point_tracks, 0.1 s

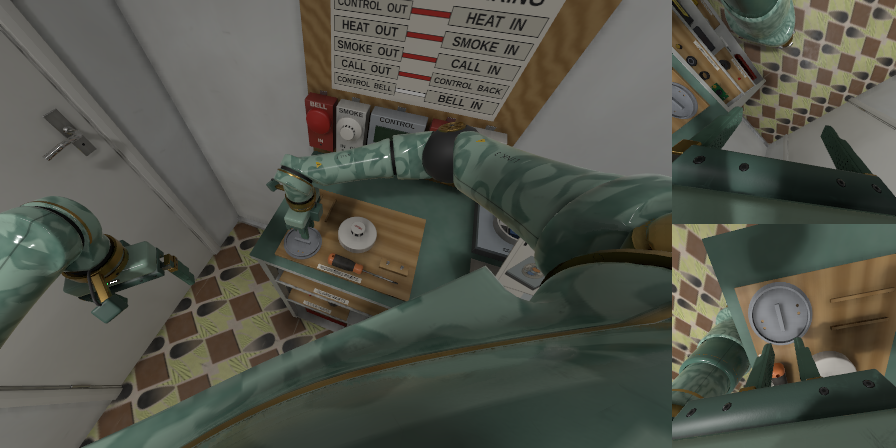R -78 15 682, 1 55 83, 31 -79 52, 29. L -341 125 469, 0 54 84, -92 32 -21, 110. Base. Camera 1512, 0 -54 -84
0: (301.2, 201.1, 0.581)
1: (303.3, 235.7, 0.669)
2: (309.9, 221.4, 0.694)
10: (105.3, 263.4, 0.368)
11: (116.6, 302.5, 0.455)
12: (190.6, 276.4, 0.482)
base: (0.000, 0.000, 0.000)

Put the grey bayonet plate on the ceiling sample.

0: (297.5, 205.3, 0.593)
1: (299.8, 238.6, 0.681)
2: (306.4, 224.4, 0.706)
10: (105.5, 263.4, 0.368)
11: (116.8, 302.5, 0.455)
12: (190.8, 276.4, 0.482)
